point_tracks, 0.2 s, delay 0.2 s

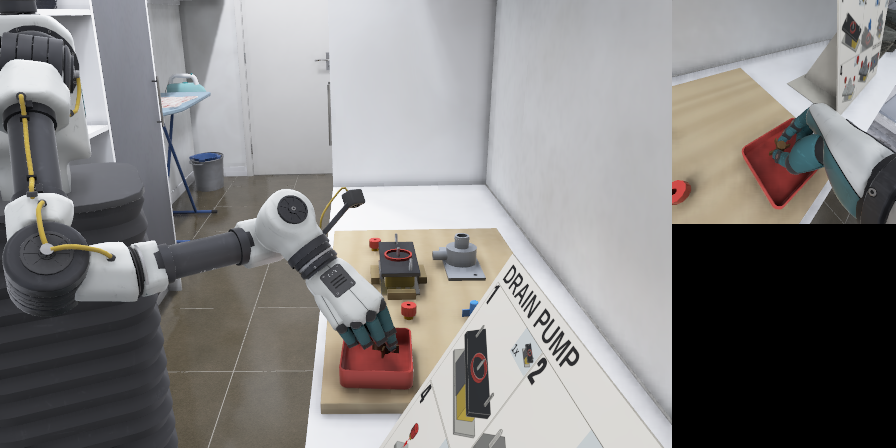R 69 165 851, 42 77 48, 46 27 -84, 2, tips 16 35 124, 16 59 126, 7 44 65, -10 43 58, -22 41 52. Base. Camera 1390, -3 -94 -33
0: (349.2, 277.3, 0.794)
1: (379.1, 335.1, 0.861)
2: (387.4, 341.9, 0.842)
3: (0.016, 0.035, 0.124)
4: (0.016, 0.059, 0.126)
5: (0.007, 0.044, 0.065)
6: (-0.010, 0.043, 0.058)
7: (-0.022, 0.041, 0.052)
base: (0.000, 0.000, 0.000)

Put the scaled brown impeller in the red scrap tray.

0: (349.4, 288.9, 0.799)
1: (379.7, 345.8, 0.865)
2: (387.1, 352.0, 0.848)
3: (0.016, 0.041, 0.123)
4: (0.017, 0.053, 0.124)
6: (-0.010, 0.042, 0.058)
7: (-0.022, 0.042, 0.052)
